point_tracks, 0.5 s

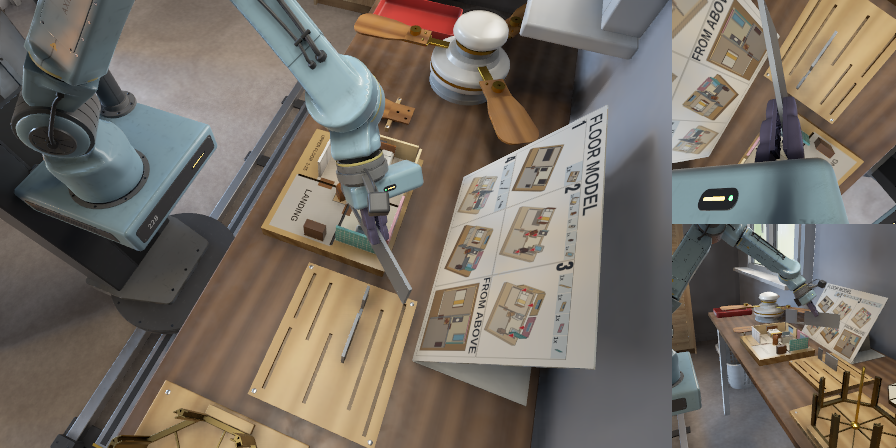R 59 14 552, 24 87 42, -92 35 -19, 4. Base. Camera 688, 0 -50 -87
0: (357.7, 154.1, 0.501)
1: (383.0, 229.9, 0.554)
2: (368.2, 235.7, 0.550)
base: (0.000, 0.000, 0.000)

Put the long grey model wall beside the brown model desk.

0: (334.7, 113.8, 0.527)
1: (372.2, 180.2, 0.590)
2: (363.4, 187.8, 0.583)
